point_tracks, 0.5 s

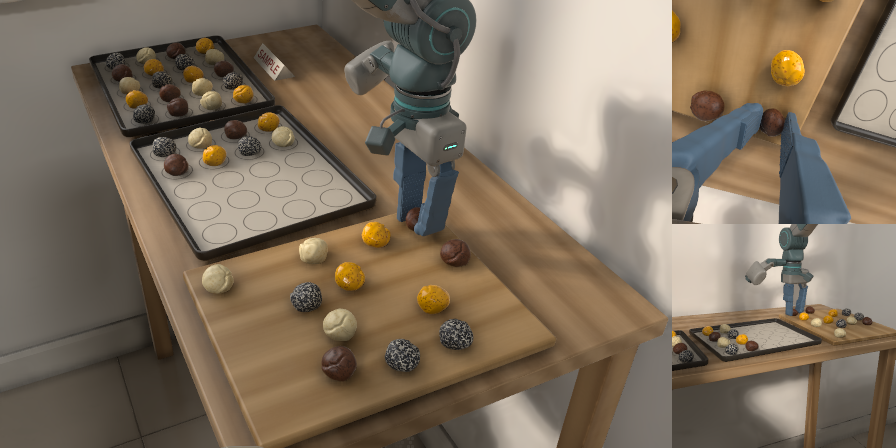R 96 -15 907, -1 81 59, -48 -52 70, 28. Camera 555, 0 -80 -59
0: (418.5, 126.4, 0.836)
1: (421.8, 220.6, 0.890)
2: (400.6, 201.4, 0.924)

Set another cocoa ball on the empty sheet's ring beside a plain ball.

0: (419.3, 110.2, 0.825)
1: (421.6, 205.8, 0.880)
2: (402.1, 188.6, 0.911)
